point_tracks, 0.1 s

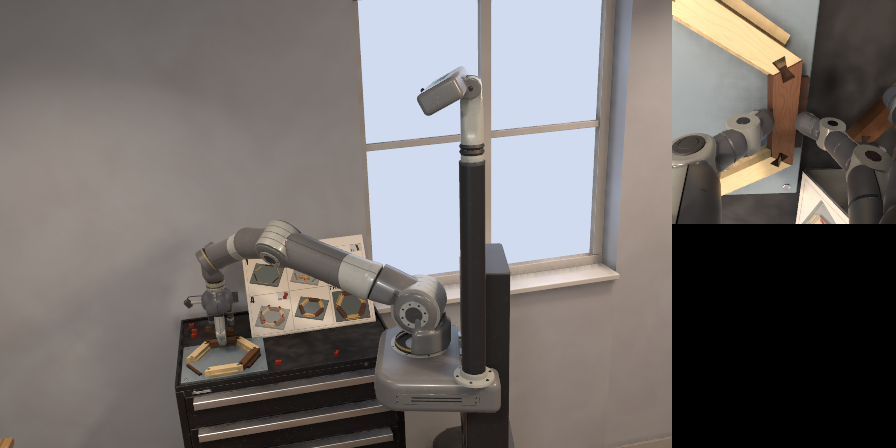R -365 362 2121, 5 93 37, -18 -36 92, 18, tips 0 -21 175, 30 96 176, 0 20 178, -30 95 176. Base. Camera 1007, -7 -95 -30
0: (217.0, 302.8, 2.077)
1: (221.4, 338.9, 2.103)
2: (221.2, 332.8, 2.138)
3: (0.000, -0.021, 0.175)
4: (0.030, 0.096, 0.176)
5: (0.000, 0.020, 0.178)
6: (-0.030, 0.095, 0.176)
base: (0.000, 0.000, 0.000)

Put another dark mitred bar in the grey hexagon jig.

0: (217.0, 303.3, 2.077)
1: (221.5, 339.5, 2.103)
2: (221.2, 333.1, 2.140)
3: (0.000, -0.023, 0.175)
4: (0.030, 0.095, 0.176)
5: (0.000, 0.021, 0.178)
